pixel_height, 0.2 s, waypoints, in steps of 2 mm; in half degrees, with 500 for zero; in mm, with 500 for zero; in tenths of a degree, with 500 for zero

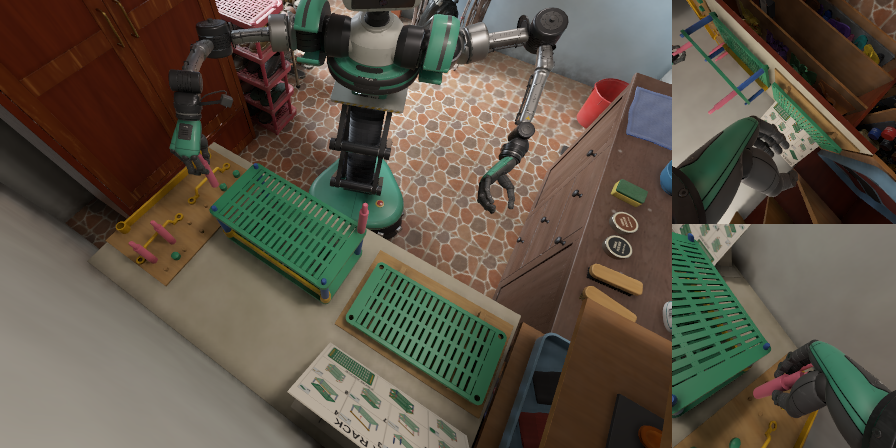R -363 743 564, 0 100 -1, -17 -2 -99, 14, tips 15 29 124, 24 59 126, 6 59 125, -10 43 56, -22 42 51. L 477 807 474, 15 19 -97, 94 -33 8, 34, tips 15 -23 125, 21 -71 125, 4 -71 125, -12 -72 122, -27 -74 109. Base. Camera 1820, 1 89 46, 100 -1 0

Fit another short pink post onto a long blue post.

R222151555501493500486t503520493i497488496m500492496r500500500l501499501 L500206507500500500499t500500500i500499500m500500500r500501500l500500500 B500500500
